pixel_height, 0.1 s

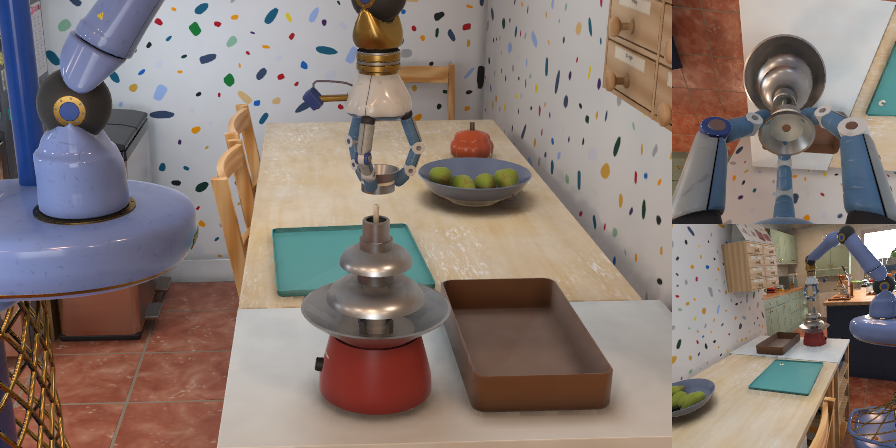R 56 381 1275, 0 100 -1, 40 0 92, 39, tips 0 -25 145, 25 15 146, -24 15 145. Base. Camera 717, 0 33 94, 100 1 0

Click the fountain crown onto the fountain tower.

R375190316502500501485t500525487i467480480m533482480 B500500500
